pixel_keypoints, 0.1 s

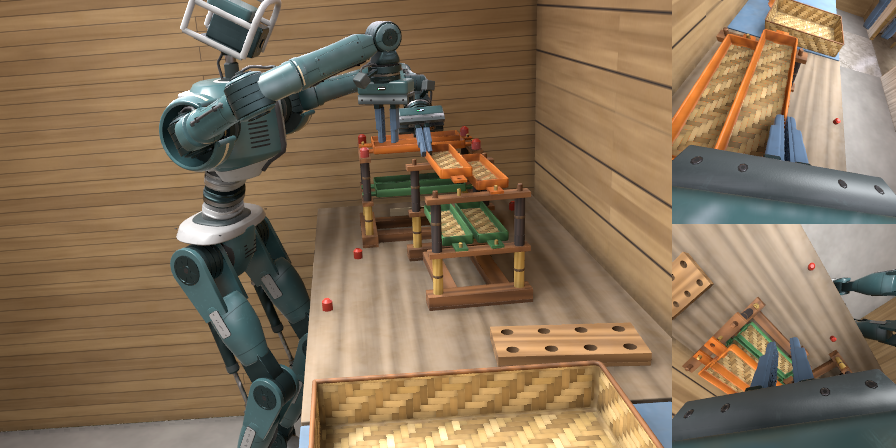R 112 -187 1495, 8 95 32, -90 -7 43, 18. L 216 -176 1663, 8 83 -55, -100 8 -2, 3. Base. Camera 1478, -8 -95 -31

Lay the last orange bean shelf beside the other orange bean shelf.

R548285500 L581334499585390499591389499 B500500500
